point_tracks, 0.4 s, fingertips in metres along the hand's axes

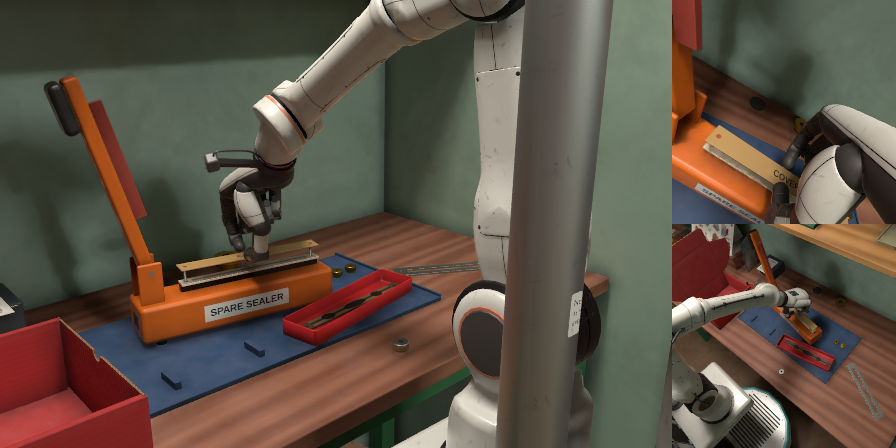R -152 56 1133, 0 94 33, -49 -29 82, 12, tips 24 42 155, 25 87 157, 9 64 89, -15 61 79, -31 60 72. Camera 507, -1 -95 -30
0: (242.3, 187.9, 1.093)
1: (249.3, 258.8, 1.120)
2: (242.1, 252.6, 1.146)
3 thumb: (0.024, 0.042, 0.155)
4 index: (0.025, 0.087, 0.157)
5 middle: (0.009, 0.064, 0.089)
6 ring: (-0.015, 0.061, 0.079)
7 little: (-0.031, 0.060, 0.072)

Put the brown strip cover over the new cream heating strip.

0: (241.7, 190.1, 1.094)
1: (247.9, 259.6, 1.126)
2: (243.6, 255.7, 1.143)
3 thumb: (0.025, 0.049, 0.152)
4 index: (0.026, 0.082, 0.154)
7 little: (-0.030, 0.059, 0.073)
